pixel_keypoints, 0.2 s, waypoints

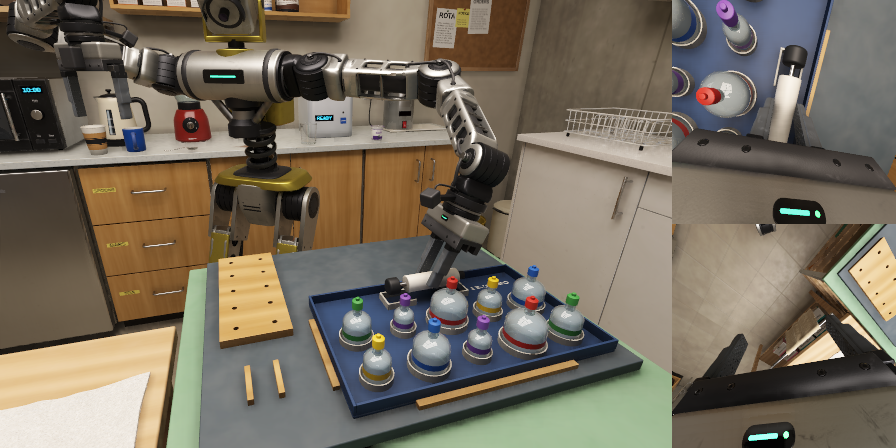R -459 -221 728, 0 92 38, 94 13 -31, 110. L 164 91 658, -36 89 26, -29 -37 88, 29. Base. Camera 1207, 0 -92 -38

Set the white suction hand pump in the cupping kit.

R251230500 L622492495584572496595589510 B500500500
